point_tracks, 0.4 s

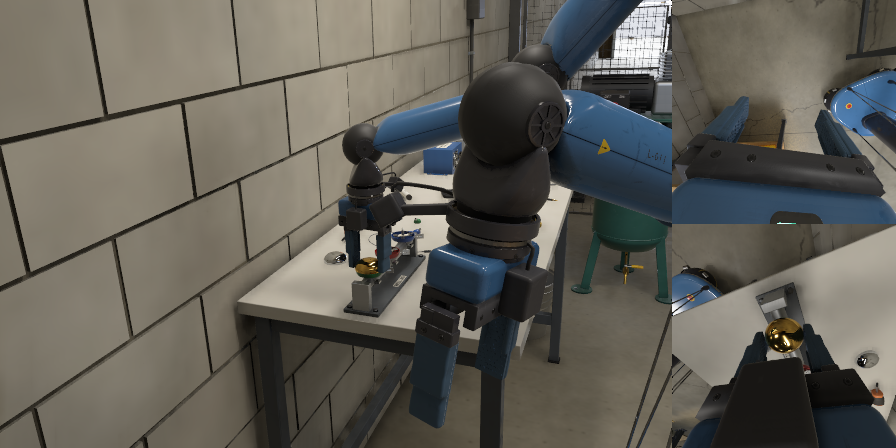R 62 72 1149, 6 95 31, -83 -12 54, 54. L 106 132 514, -9 95 31, 67 -17 73, 94. Base. Camera 524, -6 -95 -32
0: (365.1, 199.9, 1.111)
1: (385.2, 264.3, 1.129)
2: (351.5, 258.1, 1.169)
10: (485.9, 247.4, 0.476)
11: (494.1, 358.1, 0.555)
12: (423.7, 407.5, 0.472)
base: (0.000, 0.000, 0.000)

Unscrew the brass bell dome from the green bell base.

0: (365.3, 198.5, 1.110)
1: (382.6, 257.3, 1.157)
2: (353.0, 262.5, 1.140)
10: (486.6, 247.3, 0.476)
11: (494.5, 358.0, 0.555)
12: (424.2, 407.3, 0.472)
